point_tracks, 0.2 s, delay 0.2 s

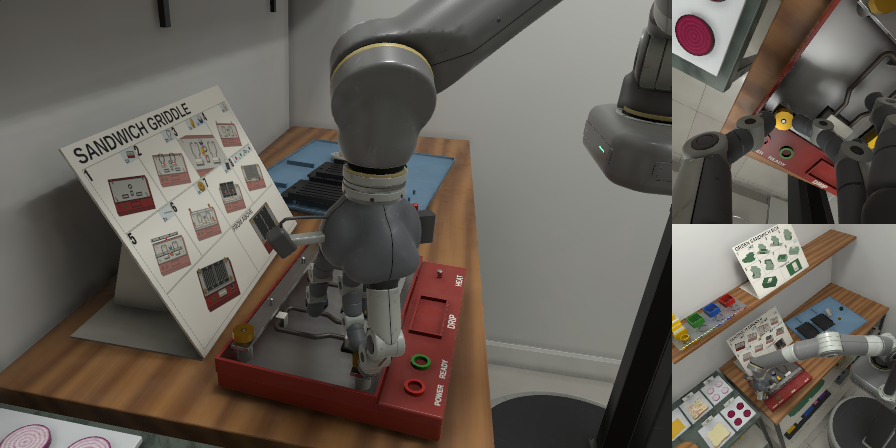R 30 131 562, -3 91 41, -28 -40 87, 17, tips 0 -21 176, 30 95 176, 0 19 177, -30 94 177. Base. Camera 1301, 3 -91 -42
0: (369.1, 245.2, 0.513)
1: (368.2, 355.4, 0.546)
2: (357.1, 334.6, 0.578)
3: (0.000, -0.021, 0.176)
4: (0.030, 0.095, 0.176)
5: (0.000, 0.019, 0.177)
6: (-0.030, 0.094, 0.177)
base: (0.000, 0.000, 0.000)

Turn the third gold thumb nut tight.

0: (369.2, 246.4, 0.514)
1: (354.8, 355.0, 0.548)
2: (370.7, 336.5, 0.578)
3: (0.000, -0.022, 0.176)
5: (0.000, 0.020, 0.177)
6: (-0.030, 0.094, 0.176)
